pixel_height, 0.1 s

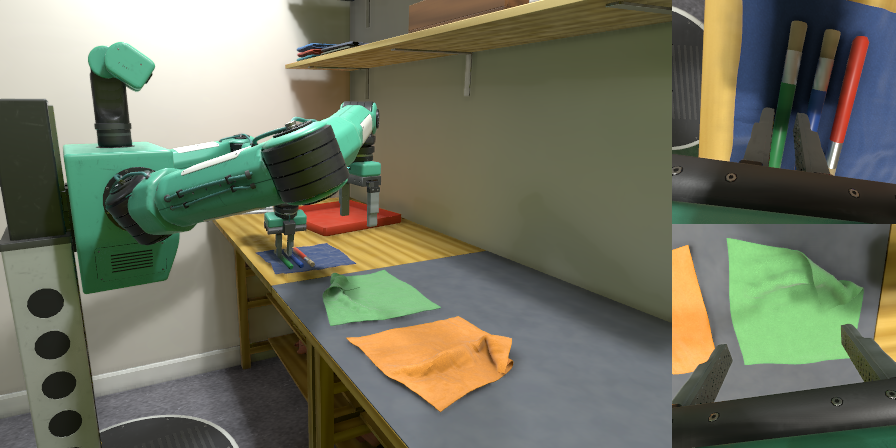R 47 235 1006, 0 100 0, -48 0 88, 105. L -152 409 1294, -9 97 22, 92 0 39, 20. Base. Camera 443, 0 25 97, 100 0 0

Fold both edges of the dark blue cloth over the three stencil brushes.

R349218196500515500494 L282247045494500498503
